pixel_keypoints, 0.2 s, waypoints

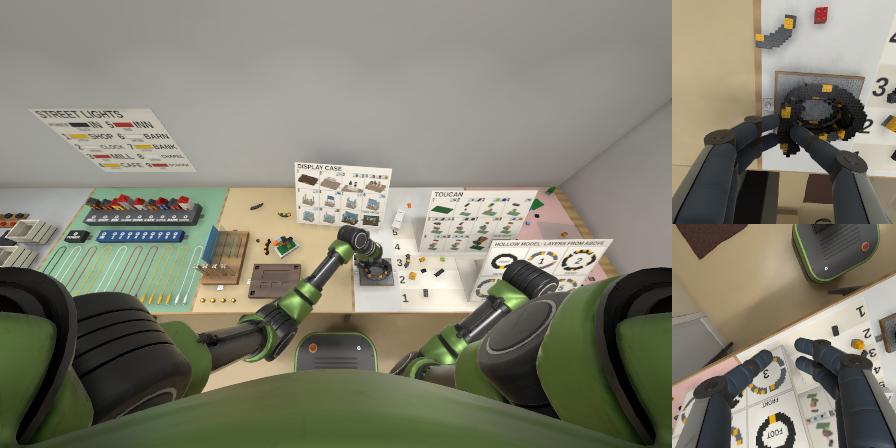R 499 266 682, 0 51 86, -93 -33 19, 24, tips 0 -21 146, 12 20 147, -12 20 147. L 121 161 901, -1 52 86, 100 3 -1, 11, tips 0 16 146, 12 -13 146, -12 -13 147. Base. Head 0 59. Camera 960, 0 -51 -86

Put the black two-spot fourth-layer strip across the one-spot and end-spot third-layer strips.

R691616500671634499652623501i500500501m500500500 L533544524531561522526561522t500495498i500504499m500503499 B500500500
